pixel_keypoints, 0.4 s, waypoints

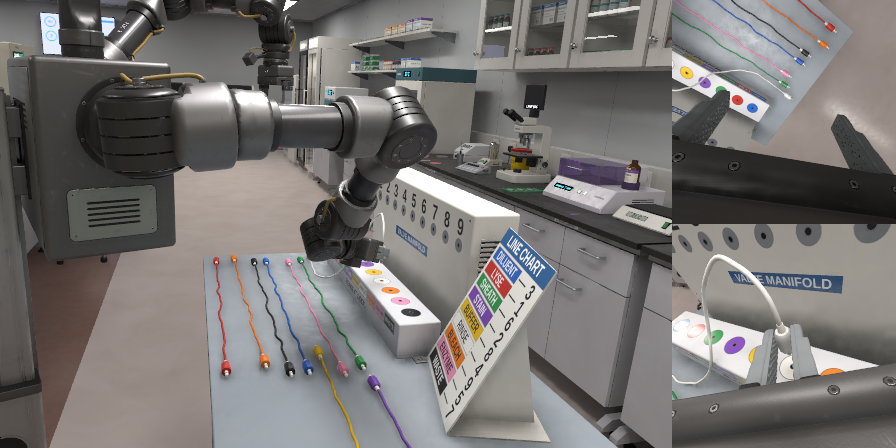R 101 60 1223, 63 15 76, 73 20 -65, 15. L -159 -285 1392, -5 97 25, -56 -24 79, 110. Base. Camera 519, 5 -97 -25

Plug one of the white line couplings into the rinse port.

R512530502541538498547541506 L439262499 B501500501
